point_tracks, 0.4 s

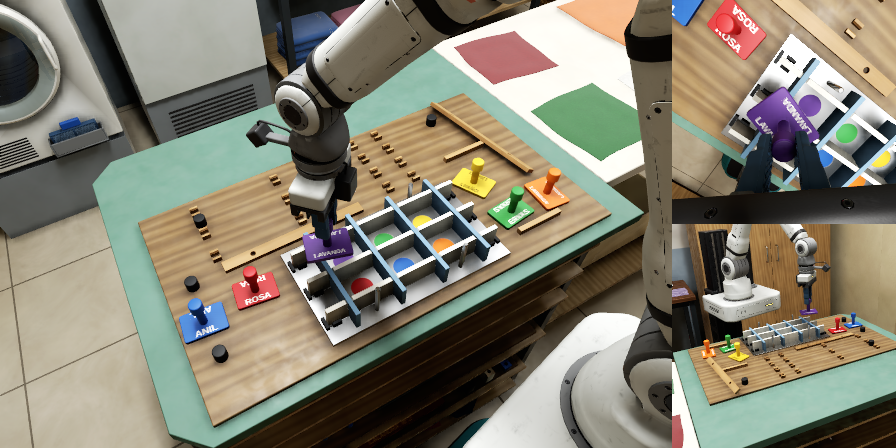R -15 0 726, 4 64 77, 33 -74 59, 20. Base. Camera 719, -5 -64 -77
0: (319.4, 163.3, 0.633)
1: (320.2, 233.2, 0.714)
2: (329.6, 213.1, 0.737)
base: (0.000, 0.000, 0.000)

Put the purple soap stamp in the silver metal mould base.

0: (337.3, 160.2, 0.676)
1: (340.0, 224.2, 0.759)
2: (340.7, 209.4, 0.778)
